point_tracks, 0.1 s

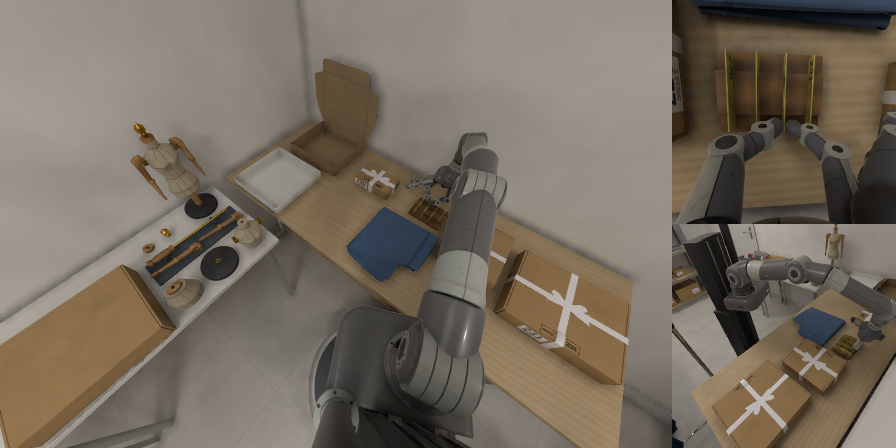R 442 -108 1026, -23 66 72, -75 -59 30, 1, tips 0 -13 176, 30 125 157, 0 11 178, -30 125 157. Base. Camera 836, 0 -55 -83
0: (446.9, 178.4, 0.940)
1: (433.7, 200.6, 1.023)
2: (429.6, 198.1, 1.029)
3: (0.000, -0.013, 0.176)
4: (0.030, 0.125, 0.157)
5: (0.000, 0.011, 0.178)
6: (-0.030, 0.125, 0.157)
base: (0.000, 0.000, 0.000)

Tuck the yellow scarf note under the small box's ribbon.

0: (447.0, 178.3, 0.939)
1: (433.6, 200.5, 1.023)
2: (429.7, 198.1, 1.029)
3: (0.000, -0.012, 0.176)
4: (0.030, 0.124, 0.157)
5: (0.000, 0.010, 0.178)
6: (-0.030, 0.124, 0.157)
